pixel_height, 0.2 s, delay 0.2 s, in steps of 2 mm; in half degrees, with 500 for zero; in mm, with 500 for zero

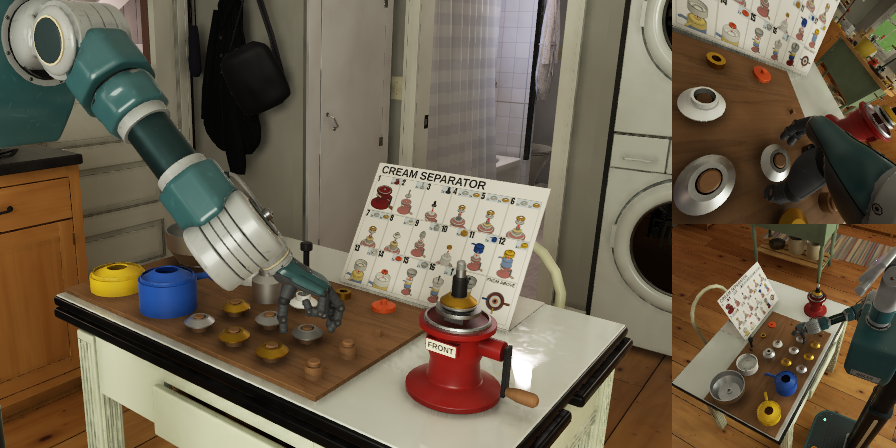R -42 517 1141, 0 100 -1, 98 0 20, 71, tips 15 3 125, 24 89 126, 6 89 125, -10 40 66, -21 39 60. Camera 1329, 0 27 96, 100 -2 0

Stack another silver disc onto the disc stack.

R307329401500500500483t500508500i500491500m500492500r500501499l500500500
